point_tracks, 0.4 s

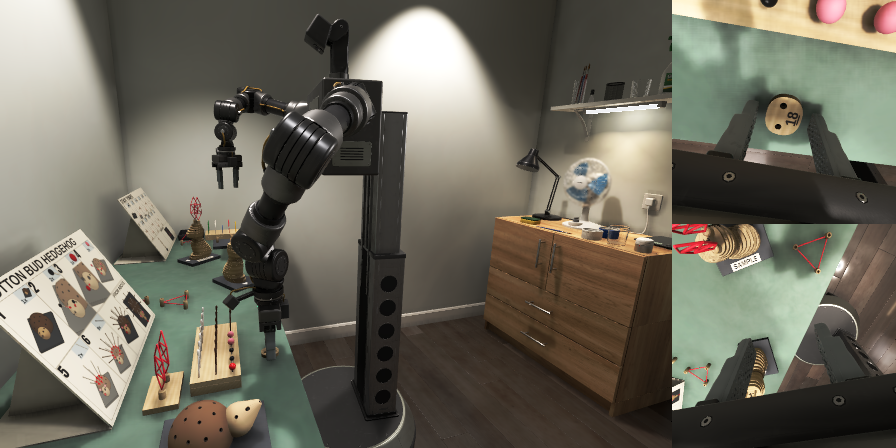R -434 -156 1397, -2 98 22, 62 -16 77, 59. L -155 291 815, -1 98 21, -24 -21 95, 50. Base. Camera 480, 2 -98 -22
0: (226.0, 154.0, 1.371)
1: (218.9, 185.1, 1.367)
2: (235.8, 183.6, 1.428)
10: (267.6, 299.1, 0.789)
11: (268.3, 338.6, 0.848)
12: (270.0, 354.9, 0.782)
base: (0.000, 0.000, 0.000)

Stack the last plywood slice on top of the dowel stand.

0: (226.1, 154.0, 1.371)
1: (219.0, 185.1, 1.367)
2: (235.8, 183.6, 1.428)
10: (267.7, 301.0, 0.790)
11: (268.7, 343.7, 0.835)
12: (269.6, 352.9, 0.798)
